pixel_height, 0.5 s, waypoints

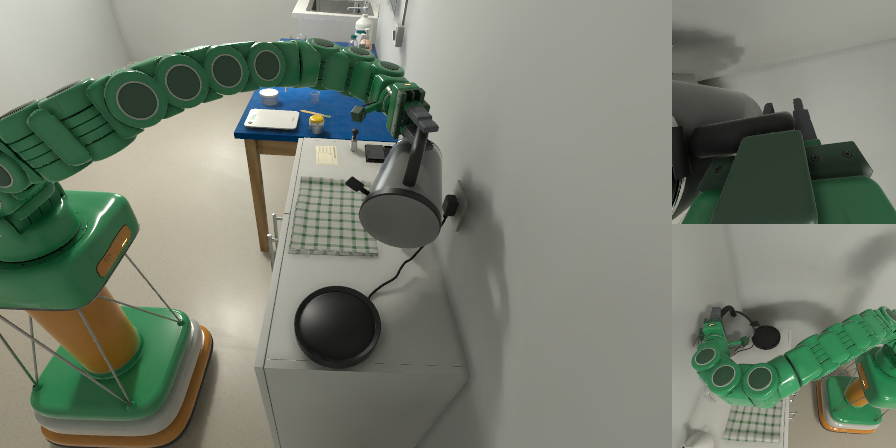R 180 286 552, 27 5 -96, -1 -100 -5, 27. Camera 641, 4 68 73, 100 -5 0

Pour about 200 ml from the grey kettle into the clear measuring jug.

R425134357498500500473
